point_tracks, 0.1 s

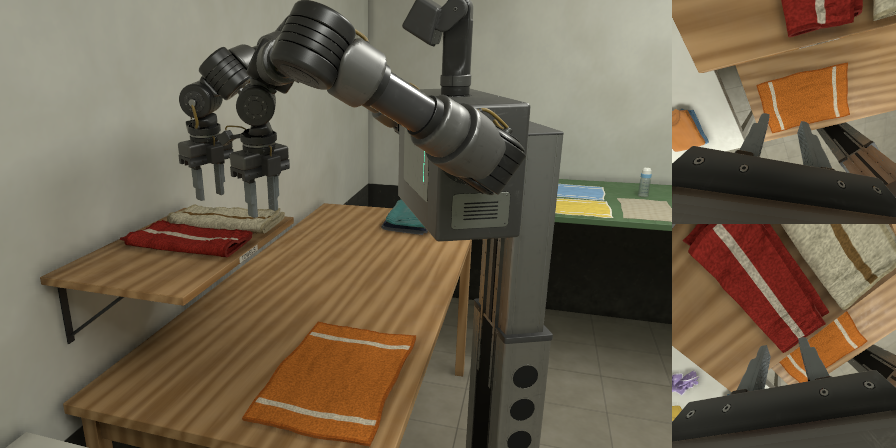R -282 -72 1296, 0 92 39, 71 -28 65, 41. L -147 -34 1163, 1 92 39, 71 -28 65, 41. Base. Camera 765, -2 -95 -31
0: (204.2, 138.6, 1.249)
1: (197.4, 194.2, 1.276)
2: (220.6, 187.6, 1.316)
10: (258.5, 148.4, 1.116)
11: (273.9, 202.4, 1.182)
12: (249.9, 210.4, 1.143)
base: (0.000, 0.000, 0.000)

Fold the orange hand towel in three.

0: (204.4, 138.3, 1.252)
1: (197.5, 193.8, 1.279)
2: (220.7, 187.3, 1.319)
10: (258.7, 148.0, 1.119)
11: (274.2, 202.0, 1.185)
12: (250.2, 209.9, 1.145)
base: (-0.002, 0.000, 0.076)
